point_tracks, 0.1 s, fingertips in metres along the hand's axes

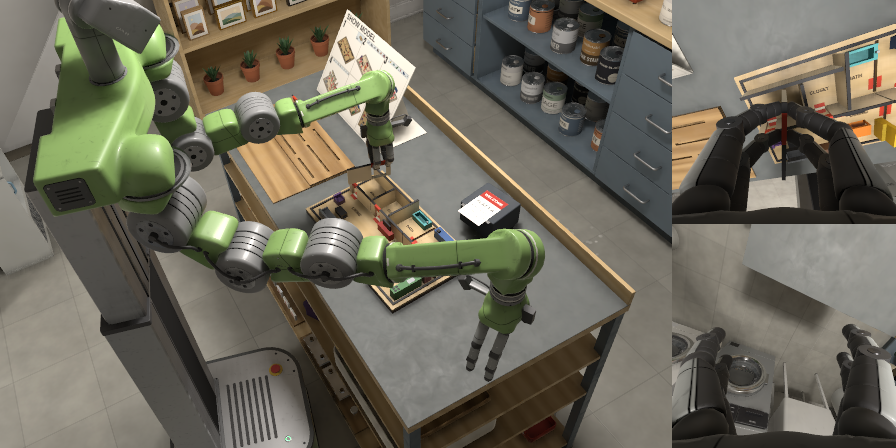R 305 218 1204, 10 68 73, 60 -62 50, 126, tips 18 -74 147, 18 74 147, -18 74 147, -18 -74 147. L 123 -172 1787, 9 67 73, 23 70 -67, 0, tips 19 8 146, 18 -8 146, -18 -8 146, -18 9 146. Base. Camera 1353, -10 -68 -73
0: (504.4, 301.8, 1.116)
1: (479.1, 368.3, 1.168)
2: (516.5, 312.4, 1.240)
3 thumb: (0.018, -0.074, 0.147)
4 index: (0.018, 0.074, 0.147)
5 middle: (-0.018, 0.074, 0.147)
6 ring: (-0.018, -0.074, 0.147)
10: (377.7, 127.0, 1.699)
11: (380.5, 163.3, 1.780)
12: (378.5, 158.6, 1.794)
13 thumb: (0.019, 0.008, 0.146)
14 index: (0.018, -0.008, 0.146)
15 middle: (-0.018, -0.008, 0.146)
16 ring: (-0.018, 0.009, 0.146)
base: (0.000, 0.000, 0.000)

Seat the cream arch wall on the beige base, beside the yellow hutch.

0: (504.7, 302.0, 1.116)
1: (479.2, 368.4, 1.168)
2: (516.6, 312.5, 1.240)
10: (392.4, 137.7, 1.664)
11: (395.5, 173.9, 1.745)
12: (392.3, 169.5, 1.758)
13 thumb: (0.018, -0.005, 0.140)
14 index: (0.018, 0.009, 0.137)
15 middle: (-0.018, 0.012, 0.136)
16 ring: (-0.018, -0.010, 0.137)
